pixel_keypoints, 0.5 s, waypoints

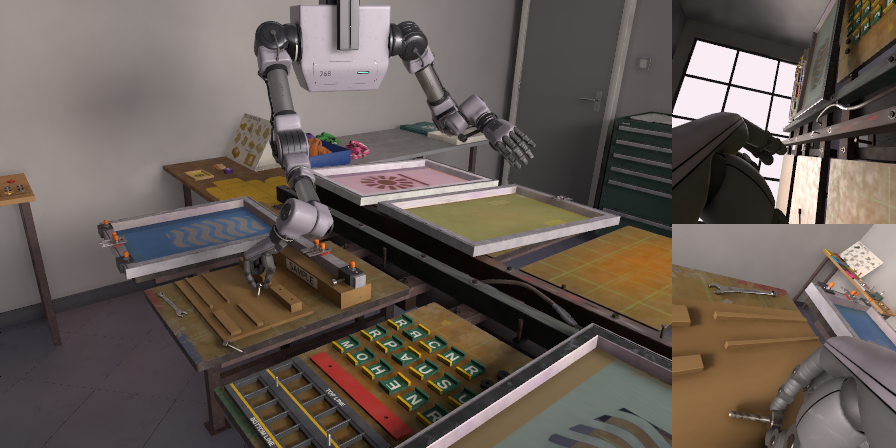R -197 155 1363, 1 93 37, -95 -11 29, 3, tips 15 34 124, 22 61 125, 5 43 70, -11 40 62, -27 37 56. L 517 -176 1504, 62 79 1, 13 -11 99, 96, tips 15 12 123, 26 -105 124, 5 -106 125, -16 -106 122, -40 -102 103. Base. Camera 668, 0 -93 -36

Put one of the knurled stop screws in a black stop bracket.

R420503489426568490420567488t501506498i499493498m500500494r500501496l500501496 L652358500 B500501500
